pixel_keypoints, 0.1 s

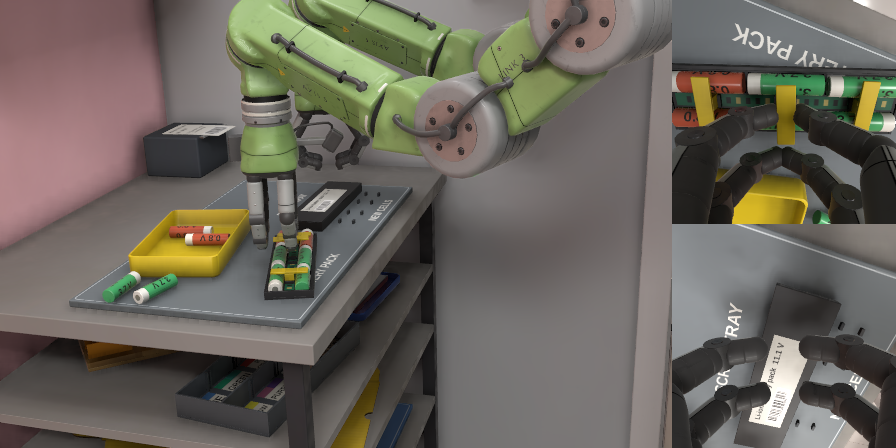R -11 -88 1386, 5 94 32, 100 -5 -2, 19, tips 18 -17 131, 18 18 131, -18 18 131, -18 -18 131. L -75 18 1120, 5 95 32, 0 32 -95, 6, tips 19 12 145, 18 -10 145, -18 -5 145, -18 3 145. Base. Camera 425, -5 -95 -32

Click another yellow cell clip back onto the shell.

R488300500t500500501i500500500m500500500r500500500 L433382499440524502440516497t500463474i501550454m500548454r500452453 B500500500
